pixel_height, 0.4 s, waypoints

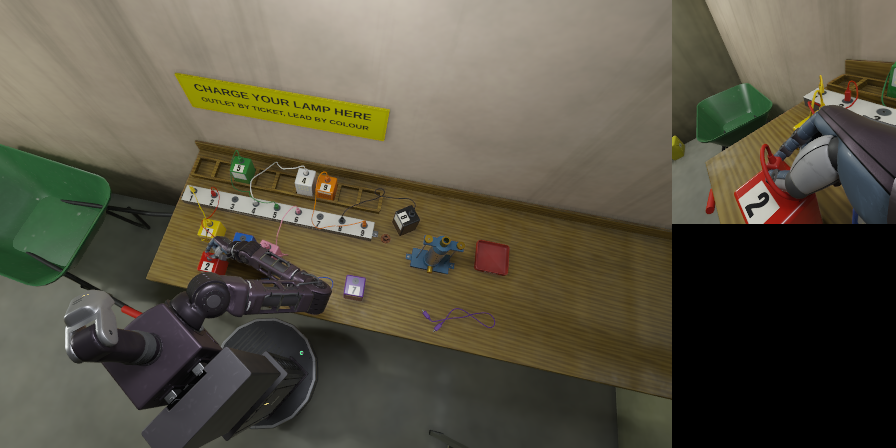R -465 1249 390, -74 59 -33, -39 4 92, 4, tips 12 27 104, 14 48 106, 5 38 53, -9 36 47, -18 35 43. Base. Camera 1387, -1 93 37, 100 1 0

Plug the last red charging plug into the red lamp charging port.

R209254126508500503497t501510497i502487496m500500500r500499500l501499501 B500500500
